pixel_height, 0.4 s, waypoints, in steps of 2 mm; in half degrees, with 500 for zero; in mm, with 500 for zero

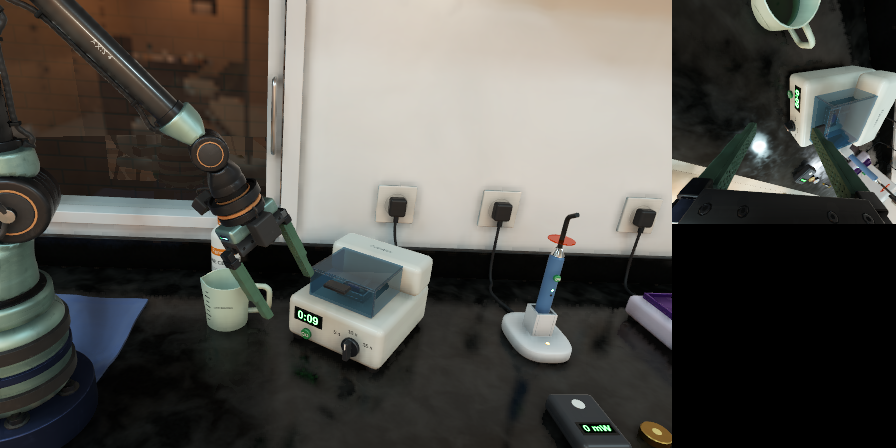R -49 343 590, 42 89 16, 58 -40 71, 80. Camera 1366, 3 37 93, 100 -7 0

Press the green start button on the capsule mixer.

R282274525500502498501
